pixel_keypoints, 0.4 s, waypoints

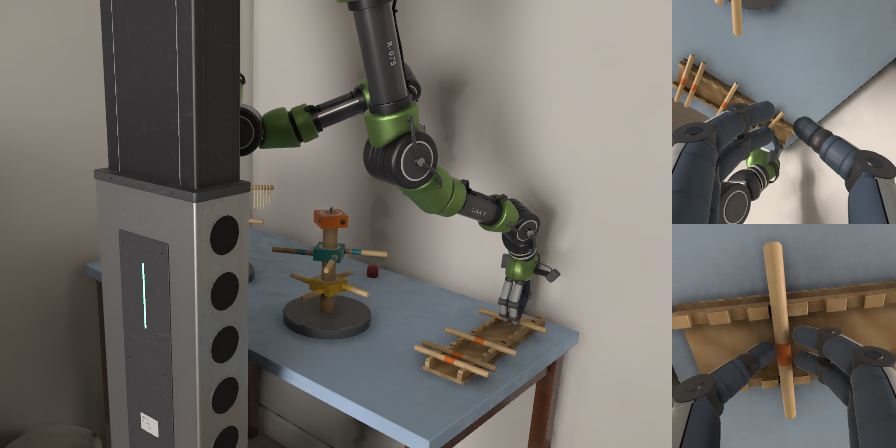R 397 204 1394, -9 97 21, -64 10 -76, 14, tips 0 -16 145, 12 15 146, -12 16 146. L 169 -85 1404, 11 97 19, 17 -21 96, 15, tips 0 17 146, 12 -16 147, -12 -16 146. Base. Camera 582, 4 -96 -26

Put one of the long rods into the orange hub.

R684562502678637500673640503t500500500i500499500m500499500 L569363500574441502573444498t500500500i500499500m500500500 B501501500
